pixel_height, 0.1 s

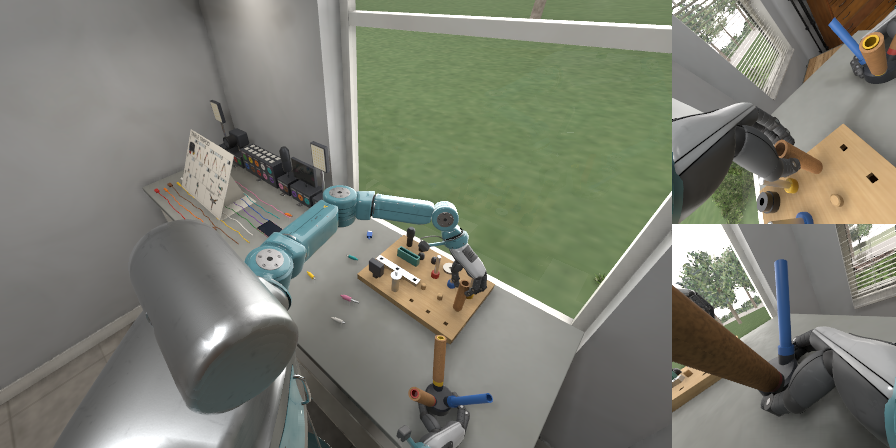R 201 846 306, 6 36 93, 100 0 -6, 60, tips 15 9 124, 24 85 126, 7 84 125. L 315 729 555, 0 100 -1, -70 1 71, 20, tips 15 -28 124, 24 -62 125, 7 -64 125. Base. Camera 863, -4 65 76, 100 6 0

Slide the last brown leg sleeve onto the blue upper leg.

R438399017500500500485t501521498i499490500m500490499 L464282151500500500485t501489497i499504499m499506498
